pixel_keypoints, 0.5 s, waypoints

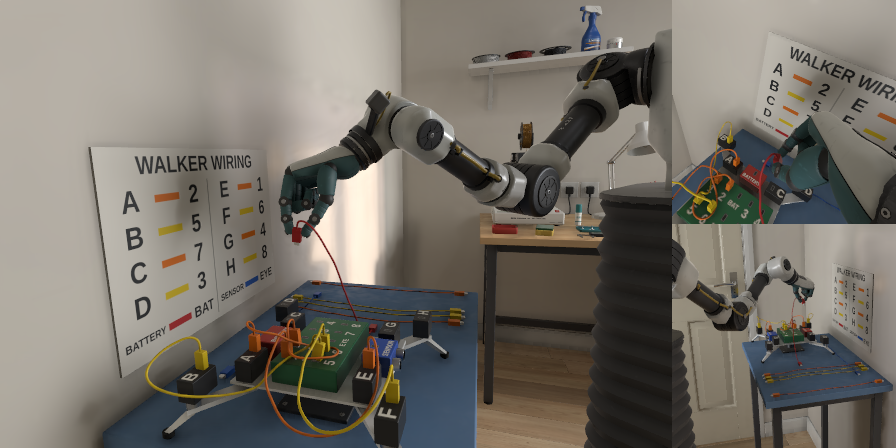R -55 4 581, -20 96 -20, -98 -18 13, 1, tips 15 35 124, 16 59 126, 6 45 64, -10 43 57, -22 42 52. Base. Camera 324, -4 -99 -16

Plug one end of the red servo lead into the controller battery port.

R484481465471600428460599436t501508498i502492498m500500500r500500500l500500500 B500500500
